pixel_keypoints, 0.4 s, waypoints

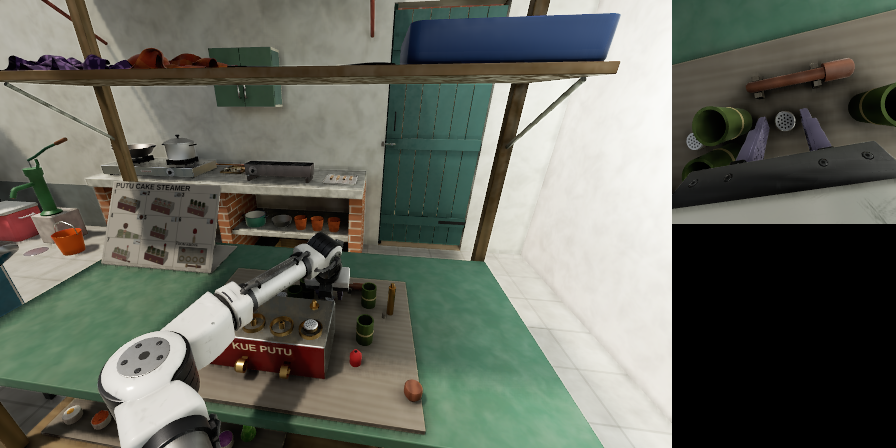R -17 200 789, 5 63 77, 99 5 -10, 45. Base. Head 20 24. Camera 540, 0 -91 -41

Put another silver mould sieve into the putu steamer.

R490575503486604502501606505 B500500500 E499501
